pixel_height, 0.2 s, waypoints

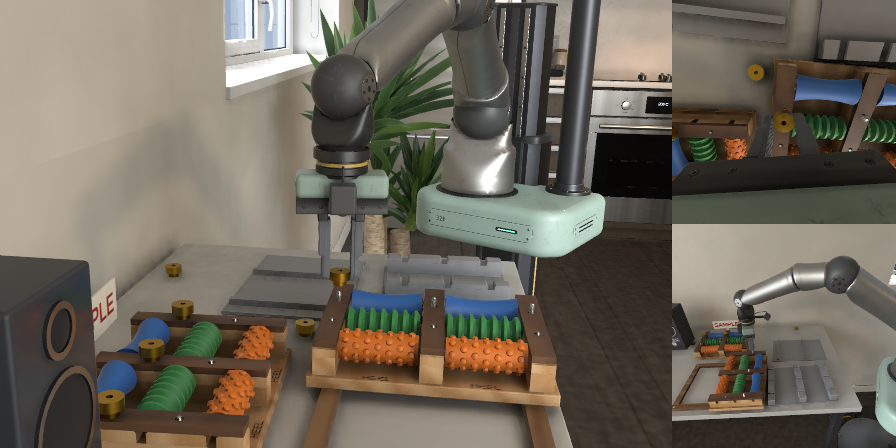R 10 295 901, 0 100 0, 100 0 4, 25. Base. Camera 409, 0 26 97, 100 -2 0

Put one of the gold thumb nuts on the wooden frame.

R338269109500500500475 B500500500
